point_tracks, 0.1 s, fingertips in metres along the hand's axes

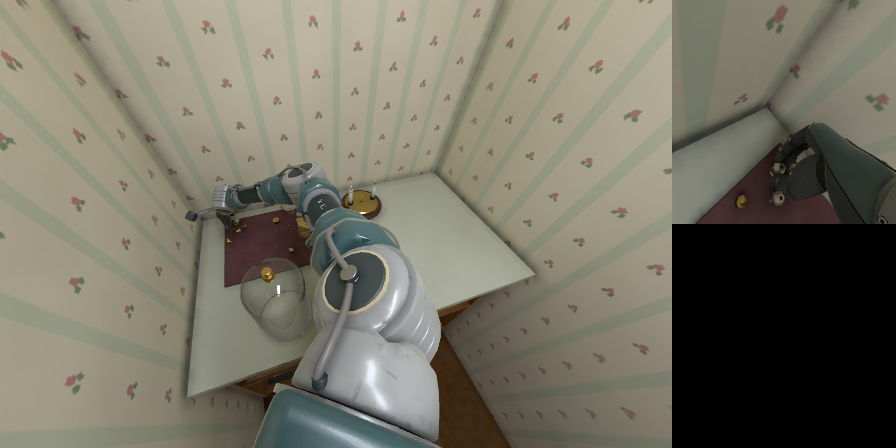R -414 2 862, -3 67 74, -62 -60 51, 11, tips 14 33 124, 23 60 126, 6 58 125, -10 43 56, -22 42 51. Base. Head -73 49. Camera 695, 0 -66 -75
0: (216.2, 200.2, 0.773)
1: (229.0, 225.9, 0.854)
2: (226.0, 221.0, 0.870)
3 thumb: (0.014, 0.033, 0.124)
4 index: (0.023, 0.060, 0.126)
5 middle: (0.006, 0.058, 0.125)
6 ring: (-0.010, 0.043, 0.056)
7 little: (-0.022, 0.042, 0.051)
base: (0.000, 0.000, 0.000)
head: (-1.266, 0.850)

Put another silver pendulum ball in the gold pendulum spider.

0: (216.9, 201.5, 0.777)
1: (229.0, 226.1, 0.861)
2: (227.1, 223.0, 0.872)
3 thumb: (0.016, 0.044, 0.121)
4 index: (0.023, 0.053, 0.124)
5 middle: (0.006, 0.055, 0.124)
6 ring: (-0.010, 0.042, 0.056)
7 little: (-0.021, 0.041, 0.051)
